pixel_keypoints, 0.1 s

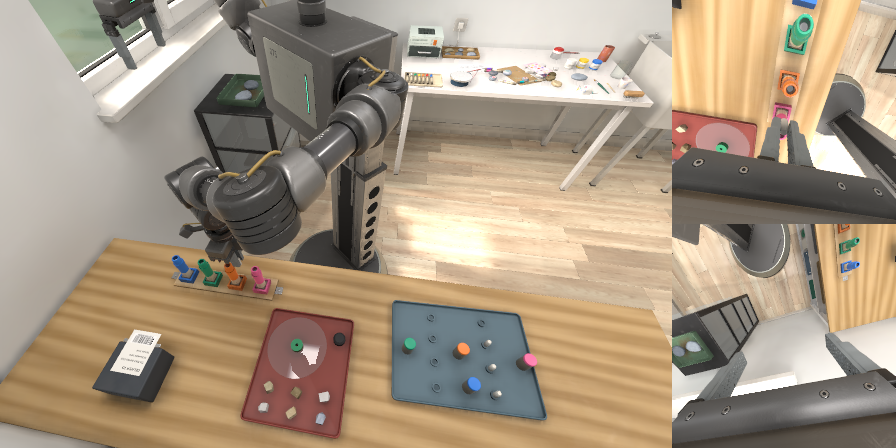R -462 -419 729, -4 58 82, -23 79 -57, 110. L -266 96 809, 2 63 78, 20 -77 61, 11. Base. Camera 1646, -2 -63 -78

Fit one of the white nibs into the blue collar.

R283154500 L363506505381542502378552508 B500500500
